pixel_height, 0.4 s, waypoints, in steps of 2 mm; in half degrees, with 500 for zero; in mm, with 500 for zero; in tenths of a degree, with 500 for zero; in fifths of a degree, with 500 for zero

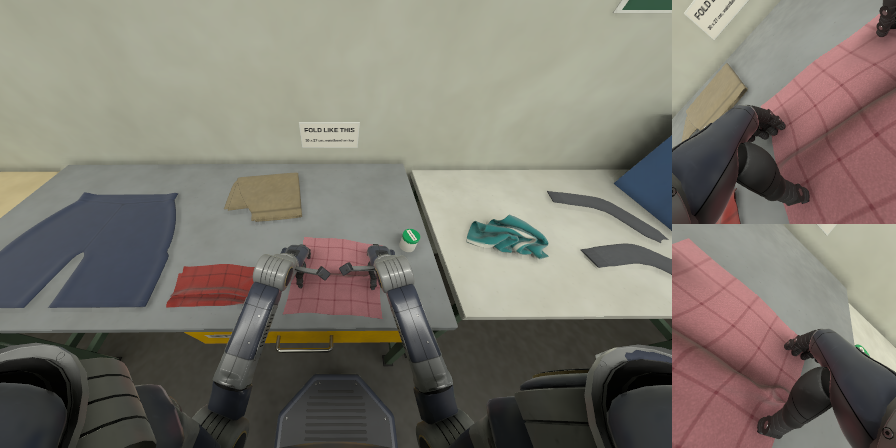R 114 636 346, 1 100 3, 4 -3 100, 96, tips 16 -9 122, 21 106 124, 4 106 126, -13 107 122, -28 103 103. L -103 636 345, 0 100 3, -12 3 -99, 86, tips 16 2 125, 22 -98 125, 4 -98 126, -12 -99 122, -28 -98 106. Base. Head 0 50. Camera 1491, 0 77 64, 100 0 0

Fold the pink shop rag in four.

R371268430500499500500t499497501i500500500m500501500r500500500l500501499 L302268430502500500501t499501499i500500500m500500499r500501500l500500500 B500500500
